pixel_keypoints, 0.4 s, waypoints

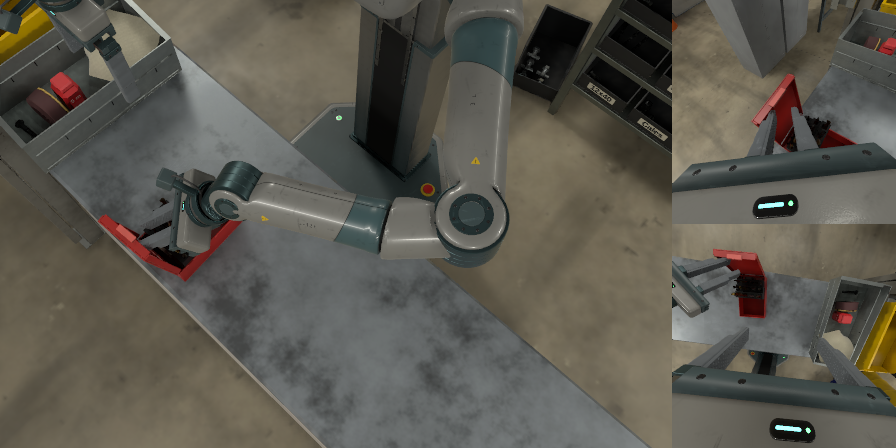R -370 -248 1012, -1 37 93, -73 -64 25, 128. L -329 18 1112, -71 26 65, 1 -93 37, 28. Camera 1238, 1 -37 -93

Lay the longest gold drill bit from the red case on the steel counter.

R240190500298306500239227500 L329532502294536501290575502
